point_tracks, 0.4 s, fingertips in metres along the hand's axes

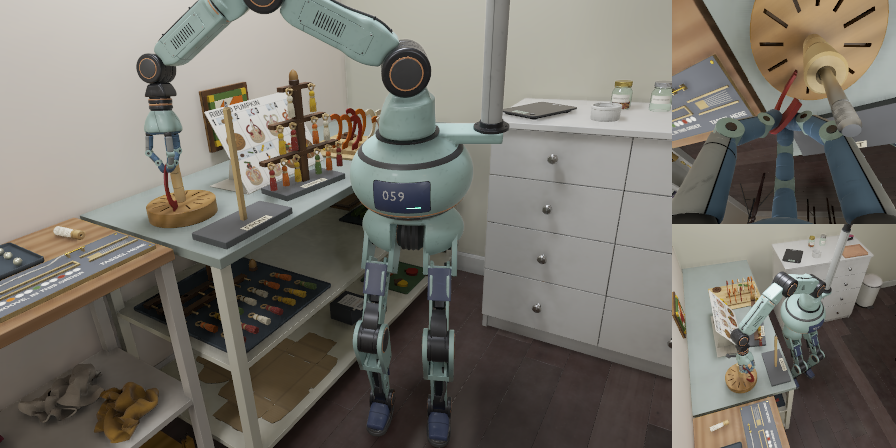R -449 -152 1326, 2 96 27, 100 -3 4, 0, tips 0 -11 147, 5 5 145, -5 5 146. Base. Camera 1283, -7 -91 -40
0: (161.6, 120.5, 1.294)
1: (162.9, 166.4, 1.325)
2: (170.6, 166.2, 1.326)
3 thumb: (0.000, -0.011, 0.147)
4 index: (0.005, 0.005, 0.145)
5 middle: (-0.005, 0.005, 0.146)
base: (0.000, 0.000, 0.000)

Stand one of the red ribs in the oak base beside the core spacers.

0: (161.6, 120.7, 1.294)
1: (162.9, 166.5, 1.326)
2: (170.5, 166.3, 1.326)
3 thumb: (0.000, -0.004, 0.144)
4 index: (-0.002, 0.000, 0.141)
5 middle: (0.002, 0.000, 0.142)
